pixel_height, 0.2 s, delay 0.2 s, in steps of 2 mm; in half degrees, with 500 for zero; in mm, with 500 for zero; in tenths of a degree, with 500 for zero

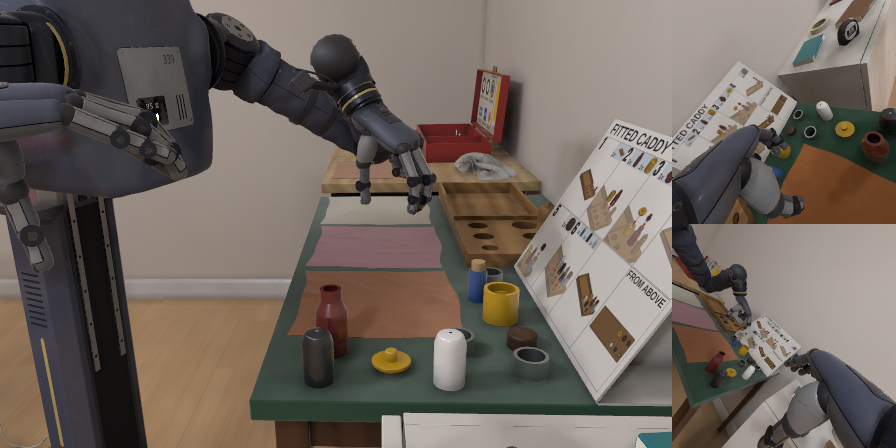R -182 118 445, 43 87 24, 75 -50 43, 96, tips 15 -12 123, 21 106 124, 4 106 125, -13 107 122, -28 104 102. L 72 220 834, 0 100 0, -79 0 61, 68, tips 15 -5 124, 24 -89 125, 6 -88 125, -10 -40 66, -22 -39 60. Base. Camera 1150, -1 29 96, 100 3 0

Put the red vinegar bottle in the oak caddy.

R104207516 L361223456500507500501t500500500i500499500m500500500r500500500l501500499 B500500500
